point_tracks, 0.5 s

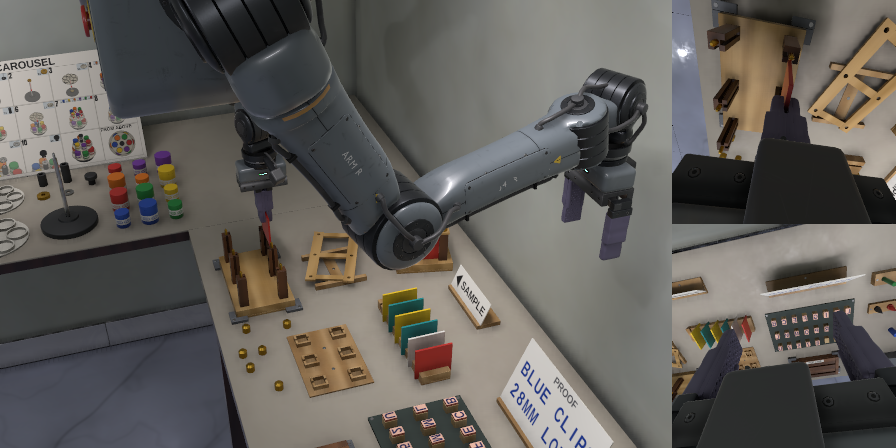R 370 11 1201, 3 84 54, 29 51 -81, 94. L -146 -21 1695, 3 84 54, 96 -18 22, 3. Base. Camera 1035, -3 -84 -54
0: (601.5, 157.3, 1.136)
1: (569.1, 210.7, 1.247)
2: (611.3, 251.3, 1.155)
10: (259.3, 161.6, 1.630)
11: (269.4, 212.0, 1.698)
12: (258.6, 213.9, 1.693)
base: (0.000, 0.000, 0.000)

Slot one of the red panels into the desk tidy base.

0: (601.5, 157.2, 1.136)
1: (569.0, 210.6, 1.247)
2: (611.3, 251.2, 1.155)
10: (259.9, 164.5, 1.634)
11: (269.4, 214.7, 1.702)
12: (259.8, 216.4, 1.697)
